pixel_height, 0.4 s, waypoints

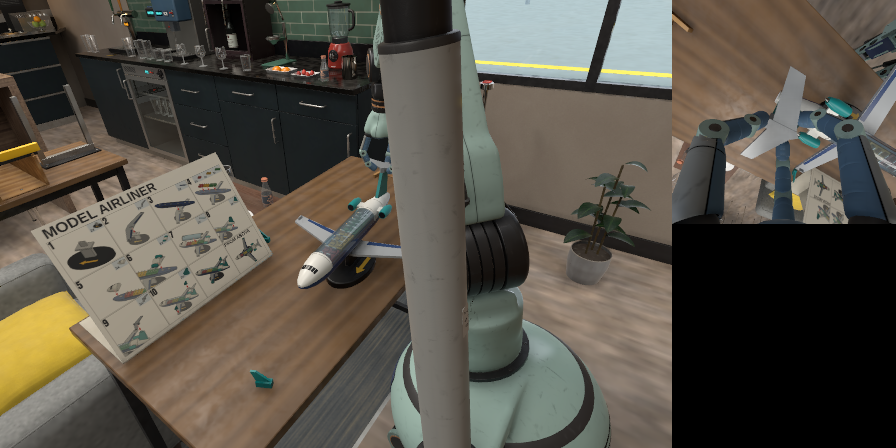R 101 432 945, 1 100 4, -50 4 -87, 35, tips 0 -27 146, 22 12 146, -22 11 146. Base. Camera 631, -3 54 84, 100 5 0

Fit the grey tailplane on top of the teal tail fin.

R383164199500500500502t500498500i502501500m499501500 B500500500
